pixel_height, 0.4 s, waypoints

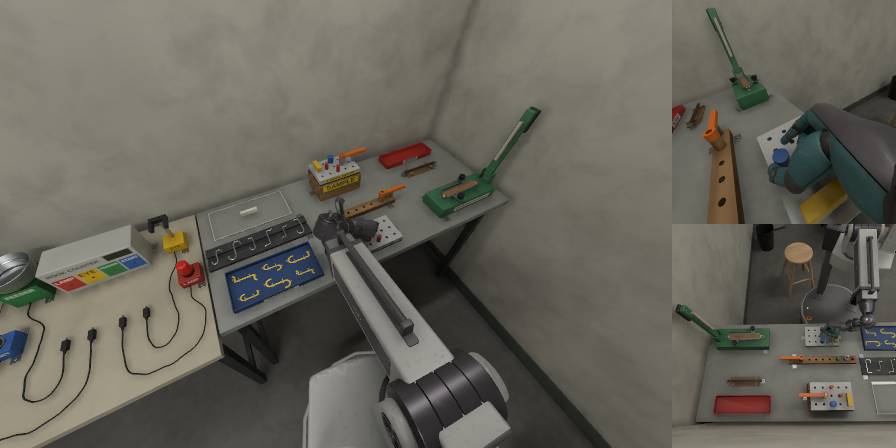R 126 717 595, 24 65 72, 95 0 -32, 16, tips 15 23 122, 15 72 123, 6 36 83, -9 32 77, -18 32 69. Base. Camera 784, 0 78 63, 100 0 0

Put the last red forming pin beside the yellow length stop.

R355215092492497502501t500500500i500500500m500500503r500500500l500501501 B500500500
